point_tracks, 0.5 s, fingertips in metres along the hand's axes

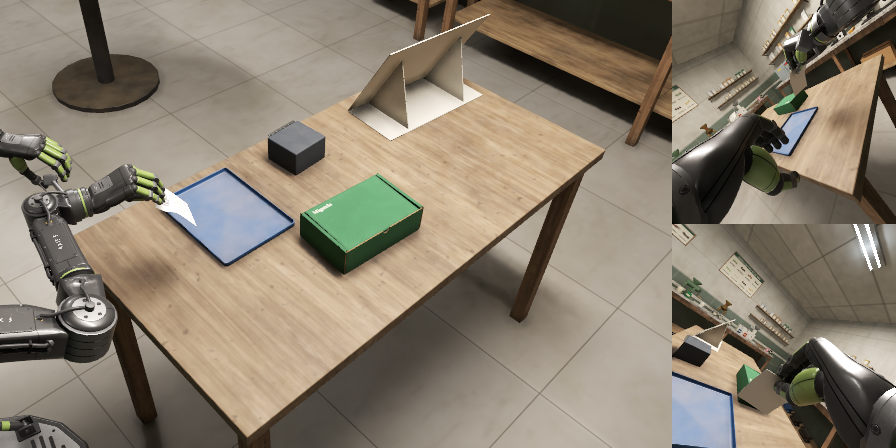R -373 -67 1336, 67 21 71, 57 -76 -30, 0, tips 15 39 124, 21 51 125, 4 50 124, -12 46 121, -28 49 109. L -647 -102 1471, 43 67 61, -90 29 32, 44, tips 15 -17 125, 21 -76 125, 4 -77 125, -13 -78 121, -28 -79 109. Base. Camera 1921, 5 -72 -69
0: (102.1, 175.5, 1.250)
1: (153.3, 194.5, 1.339)
2: (157.9, 187.0, 1.333)
3 thumb: (0.015, 0.039, 0.124)
4 index: (0.021, 0.051, 0.125)
5 middle: (0.004, 0.050, 0.124)
6 ring: (-0.012, 0.046, 0.121)
7 little: (-0.028, 0.049, 0.109)
10: (13.6, 139.5, 1.398)
11: (41.6, 182.9, 1.481)
12: (63.0, 174.1, 1.460)
13 thumb: (0.015, -0.017, 0.125)
14 index: (0.021, -0.076, 0.125)
15 middle: (0.004, -0.077, 0.125)
16 ring: (-0.013, -0.078, 0.121)
17 little: (-0.028, -0.079, 0.109)
base: (0.000, 0.000, 0.000)

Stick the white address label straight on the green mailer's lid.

0: (102.7, 175.7, 1.250)
1: (153.7, 194.7, 1.339)
2: (158.4, 187.2, 1.333)
3 thumb: (0.014, 0.048, 0.121)
4 index: (0.020, 0.045, 0.123)
5 middle: (0.005, 0.046, 0.122)
10: (14.2, 139.6, 1.398)
11: (42.1, 183.1, 1.481)
12: (63.5, 174.3, 1.460)
16 ring: (-0.012, -0.078, 0.122)
17 little: (-0.027, -0.080, 0.109)
base: (0.014, -0.161, 0.175)
